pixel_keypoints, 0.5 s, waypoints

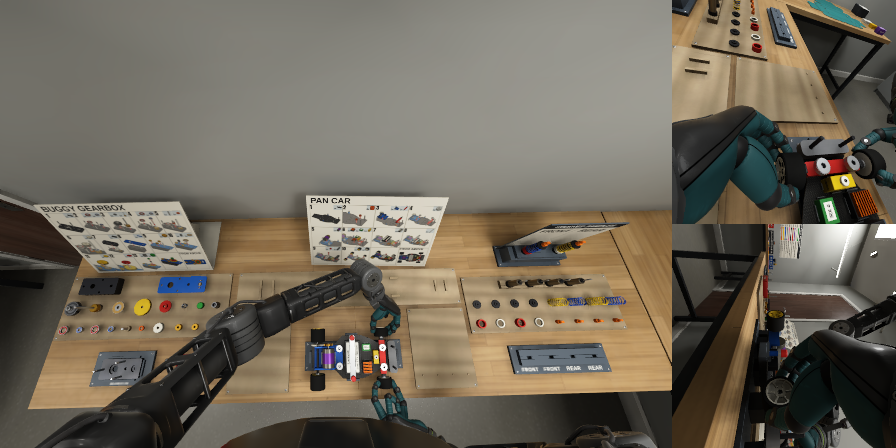R 145 479 713, -19 -65 73, -94 -10 -33, 37, tips 16 19 124, 24 72 125, 6 71 125, -10 43 56. L 146 337 768, -21 92 33, -94 -9 -33, 38, tips 12 -19 124, 25 -71 125, 6 -72 125, -10 -44 56. Base. Head 0 69. Camera 886, 0 -36 -93

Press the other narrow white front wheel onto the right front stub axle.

R563818499557738502538741498t500497500i500502500m500502500r500500500 L555610500534656498553655503t500503500i500498500m500498500r500500500 E499500
